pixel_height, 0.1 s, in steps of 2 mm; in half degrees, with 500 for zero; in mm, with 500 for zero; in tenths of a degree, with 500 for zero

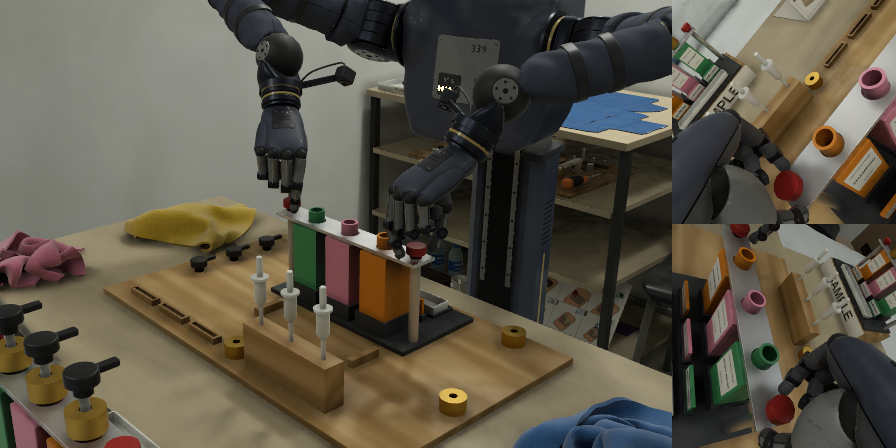R -64 413 1215, -1 100 1, 9 1 -100, 20, tips 15 22 125, 15 71 126, 6 43 74, -10 40 66, -22 40 59. L 106 415 1029, 0 100 0, 92 0 38, 20, tips 15 -22 124, 15 -71 126, 6 -44 73, -10 -41 65, -21 -40 59. Base. Camera 1371, 0 35 94, 100 0 0

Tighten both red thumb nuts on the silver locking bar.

R292198479499468500499t500500499i500499500m500500500r500500500l501500501 L415245478500470500501t500501500i500501500m500500501r500501500l500501501 B500500500
